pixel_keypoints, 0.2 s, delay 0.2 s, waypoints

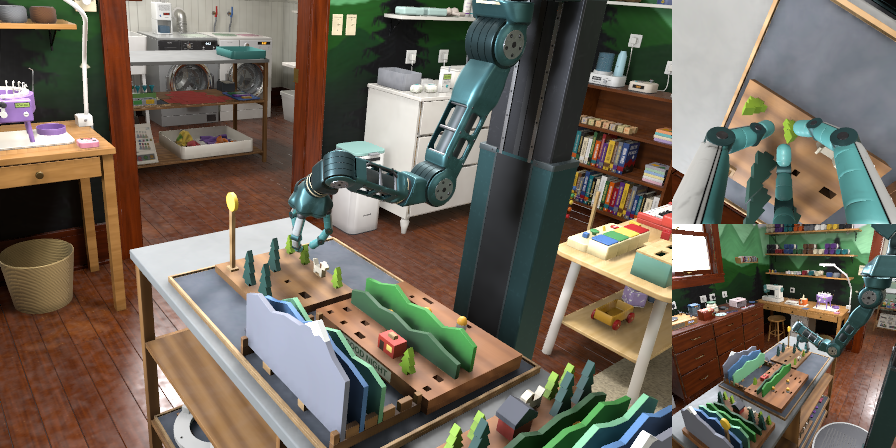R -76 42 1349, -18 83 53, 56 53 -63, 27, tips 0 -22 152, 19 11 152, -18 11 153. Base. Camera 645, 6 -92 -39

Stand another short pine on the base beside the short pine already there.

R475465503461520504473539501t500500501i500500500m500500500 B500500500
